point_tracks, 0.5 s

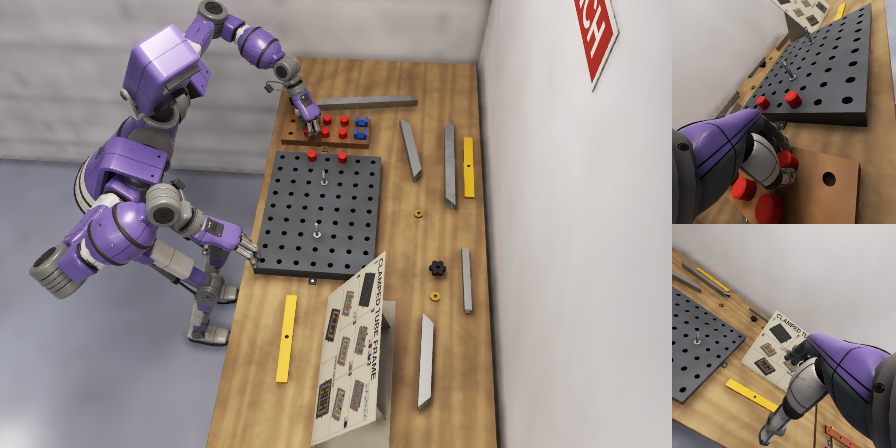R -243 67 1375, 2 57 82, 100 6 -7, 96, tips 15 -12 123, 21 106 124, 4 106 125, -13 107 122. L -96 -319 2028, 3 57 82, -64 -62 45, 21, tips 15 -29 124, 24 -65 125, 6 -65 125, -10 -40 63. Base. Camera 1529, -2 -57 -82
0: (220.6, 222.2, 1.276)
1: (205.2, 250.3, 1.379)
2: (254.7, 253.5, 1.371)
3: (0.015, -0.012, 0.123)
4: (0.021, 0.106, 0.124)
5: (0.004, 0.106, 0.125)
6: (-0.013, 0.107, 0.122)
10: (304.2, 103.4, 1.929)
11: (302.9, 126.0, 2.037)
12: (310.4, 132.6, 2.019)
13: (0.015, -0.029, 0.124)
14: (0.024, -0.065, 0.125)
15: (0.006, -0.065, 0.125)
16: (-0.010, -0.040, 0.063)
base: (0.000, 0.000, 0.000)

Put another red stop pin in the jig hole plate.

0: (220.6, 222.3, 1.276)
1: (205.2, 250.3, 1.379)
2: (254.7, 253.6, 1.371)
10: (302.4, 95.9, 1.893)
11: (302.6, 120.4, 1.998)
12: (307.3, 124.8, 1.986)
13: (0.017, -0.048, 0.118)
14: (0.022, -0.054, 0.122)
15: (0.006, -0.056, 0.122)
16: (-0.010, -0.041, 0.057)
